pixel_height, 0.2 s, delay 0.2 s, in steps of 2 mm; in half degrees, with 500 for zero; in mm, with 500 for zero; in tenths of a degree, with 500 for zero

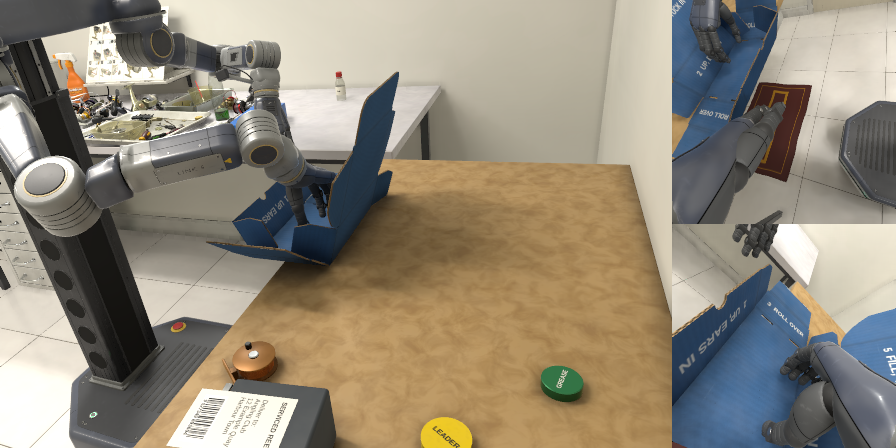R -91 445 870, 12 99 -2, 40 -2 92, 62, tips 15 9 125, 21 85 125, 4 86 125, -13 86 122, -27 88 109. L -232 421 1200, -28 94 17, -33 -26 91, 30, tips 56 -104 75, 27 -143 96, 4 -153 101, -18 -145 98, -40 -123 85. Base. Camera 1246, -6 46 88, 99 12 0

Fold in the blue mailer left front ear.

R317235384500500500501t500499500i500500500m500500500r500500500 L266161404499500500500t500500500i500500500m500500500r500500500l501501500 B500500500
